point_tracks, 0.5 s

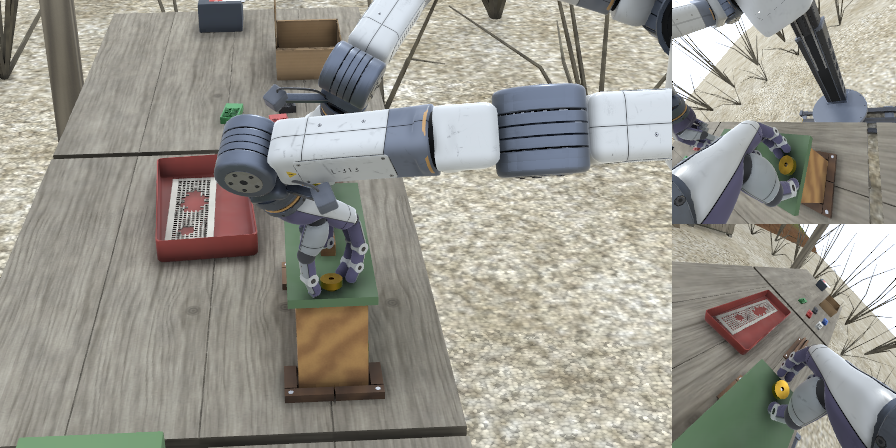R -23 -65 1644, 1 89 45, -31 -43 85, 39, tips 16 20 125, 24 74 126, 7 74 126, -10 40 63, -21 39 57. L -6 67 1385, 2 89 45, -71 33 -62, 38, tips 14 -21 124, 24 -74 125, 6 -73 125, -10 -41 62, -21 -39 58. Base. Camera 850, -1 -89 -45
0: (318.0, 102.1, 1.590)
1: (325.6, 186.8, 1.619)
2: (313.8, 171.1, 1.669)
3: (0.016, 0.020, 0.125)
4: (0.024, 0.074, 0.126)
5: (0.007, 0.074, 0.126)
6: (-0.010, 0.040, 0.063)
7: (-0.021, 0.039, 0.057)
10: (327.1, 189.9, 1.331)
11: (312.8, 286.1, 1.367)
12: (346.3, 269.1, 1.403)
13: (0.014, -0.021, 0.124)
14: (0.024, -0.074, 0.125)
15: (0.006, -0.073, 0.125)
16: (-0.010, -0.041, 0.062)
17: (-0.021, -0.039, 0.058)
base: (0.000, 0.000, 0.000)

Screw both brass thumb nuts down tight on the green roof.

0: (317.6, 101.9, 1.590)
1: (338.7, 179.4, 1.641)
2: (299.9, 177.9, 1.647)
3: (0.015, 0.020, 0.125)
4: (0.023, 0.074, 0.126)
6: (-0.010, 0.039, 0.065)
7: (-0.021, 0.039, 0.059)
10: (328.2, 188.0, 1.329)
11: (337.4, 286.5, 1.360)
12: (321.6, 264.6, 1.409)
14: (0.024, -0.073, 0.125)
16: (-0.010, -0.040, 0.066)
